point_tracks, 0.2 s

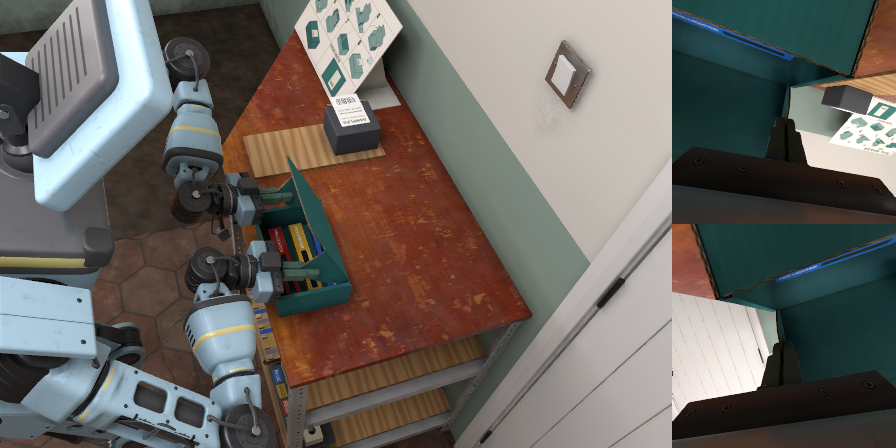R -48 93 1166, 92 3 40, -21 -82 53, 2. L -109 -62 1275, 86 -9 50, -41 -72 57, 2. Base. Camera 1120, 8 -60 -79
0: (251.6, 270.4, 1.117)
1: (311.9, 274.9, 1.160)
2: (309.7, 265.1, 1.171)
10: (231.8, 198.4, 1.215)
11: (282.8, 190.8, 1.281)
12: (286.5, 197.8, 1.269)
base: (0.000, 0.000, 0.000)

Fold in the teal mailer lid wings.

0: (245.8, 287.2, 1.143)
1: (307.0, 281.6, 1.171)
2: (304.6, 272.9, 1.181)
10: (225.4, 210.7, 1.250)
11: (278.1, 196.9, 1.296)
12: (280.9, 203.4, 1.285)
